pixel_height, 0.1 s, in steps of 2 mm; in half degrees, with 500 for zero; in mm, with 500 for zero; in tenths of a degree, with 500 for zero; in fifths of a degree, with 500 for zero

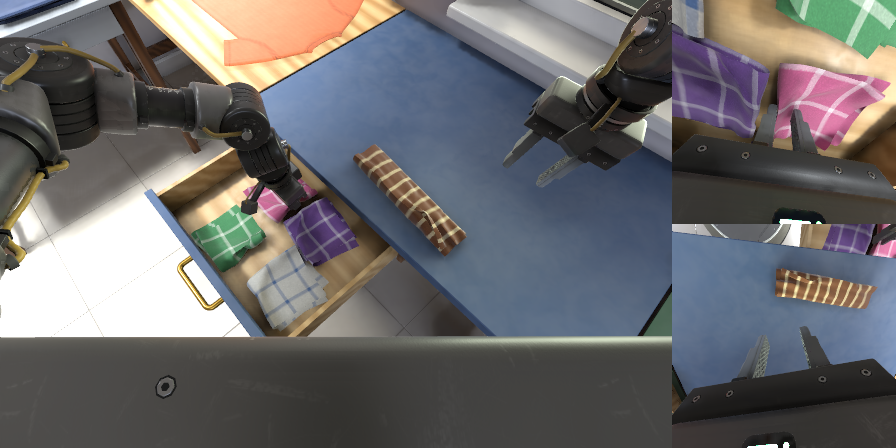R 279 385 297, -14 99 8, -84 -16 51, 44. L -104 657 413, 12 98 15, -68 -3 73, 21. Base. Head 0 62. Camera 1357, 0 88 47, 100 0 0

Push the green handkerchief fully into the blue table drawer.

R528167486 L292200352499500499500 B500500500 E499500
